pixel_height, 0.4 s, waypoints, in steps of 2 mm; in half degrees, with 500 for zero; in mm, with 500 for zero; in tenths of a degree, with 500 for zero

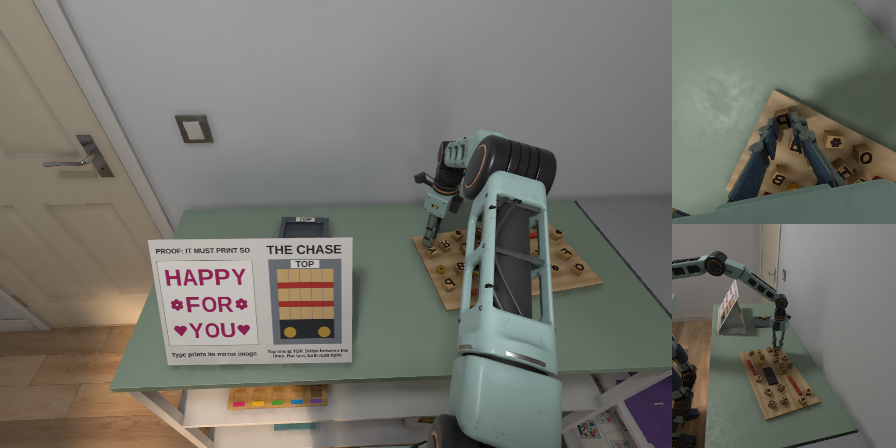R 282 721 670, 0 100 -1, 60 1 80, 23. Base. Camera 1568, 0 71 71, 100 0 0

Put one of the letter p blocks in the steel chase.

R429228438500501500494 B500500500
